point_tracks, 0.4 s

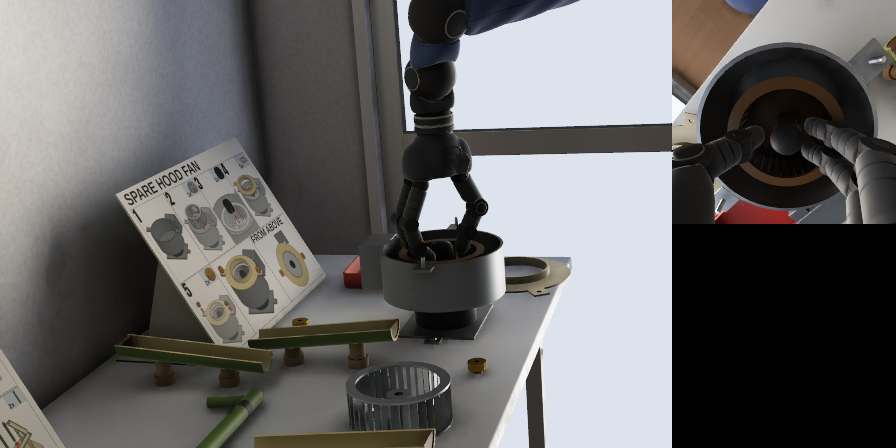R 165 32 1728, 9 96 26, -92 18 -33, 42, tips 0 -33 177, 15 32 178, -15 32 178. Base. Camera 1412, -9 -96 -26
0: (436.3, 168.2, 1.697)
1: (459.7, 240.3, 1.739)
2: (423.7, 247.8, 1.718)
3: (0.000, -0.033, 0.177)
4: (0.015, 0.032, 0.178)
5: (-0.015, 0.032, 0.178)
base: (0.000, 0.000, 0.000)

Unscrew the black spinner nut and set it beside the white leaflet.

0: (437.1, 168.3, 1.695)
1: (458.2, 244.5, 1.716)
2: (426.9, 243.7, 1.737)
3: (0.000, -0.028, 0.177)
4: (0.015, 0.026, 0.178)
5: (-0.015, 0.026, 0.178)
